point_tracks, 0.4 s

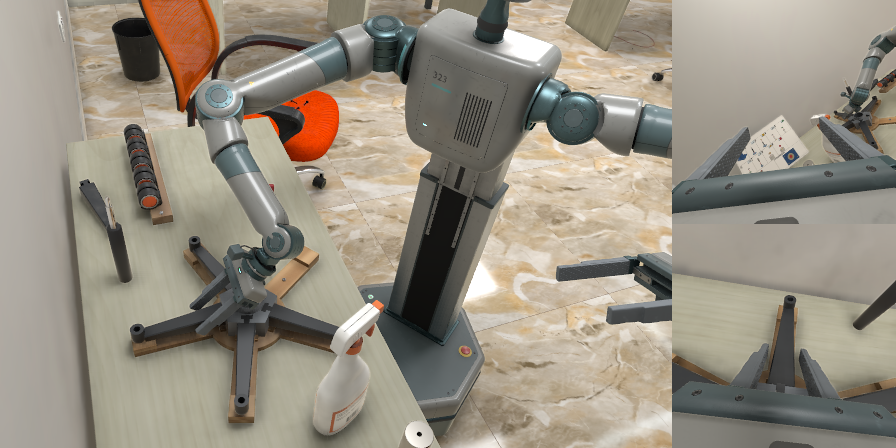R -296 203 1266, -72 64 26, -36 -67 65, 57. L 373 101 859, -99 9 -12, -15 -33 93, 128. Base. Camera 1092, 9 -72 -68
0: (236.8, 282.3, 1.235)
1: (203.0, 330.0, 1.241)
2: (195.6, 302.7, 1.291)
10: (662.3, 283.2, 0.873)
11: (562.1, 271.0, 0.928)
12: (617.8, 315.2, 0.790)
base: (0.000, 0.000, 0.000)

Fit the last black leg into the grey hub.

0: (218.9, 251.9, 1.236)
1: (182.5, 295.5, 1.252)
2: (182.1, 268.8, 1.305)
10: (662.3, 283.2, 0.874)
11: (562.0, 271.0, 0.928)
12: (617.7, 315.2, 0.790)
